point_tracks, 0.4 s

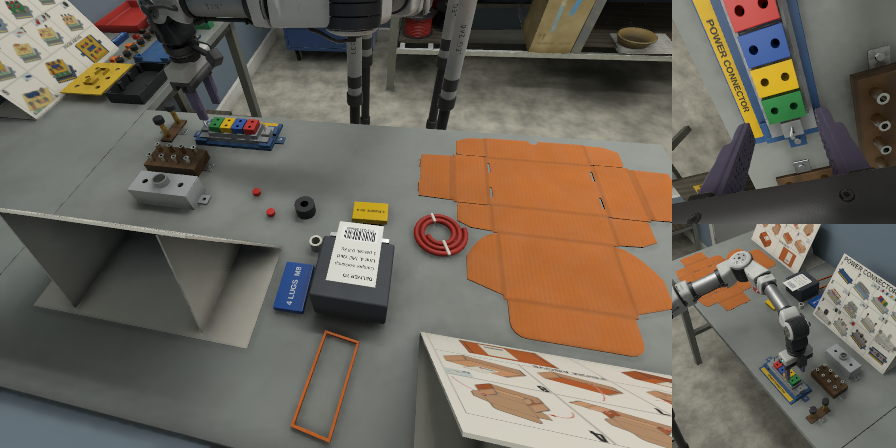R -304 -281 770, 7 58 81, -25 80 -55, 54. Base. Camera 524, -7 -59 -81
0: (185.5, 55.4, 0.673)
1: (215.0, 96.7, 0.791)
2: (200.6, 115.2, 0.750)
base: (0.000, 0.000, 0.000)

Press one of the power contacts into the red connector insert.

0: (175.3, 38.8, 0.650)
1: (207.0, 88.7, 0.755)
2: (192.6, 96.9, 0.740)
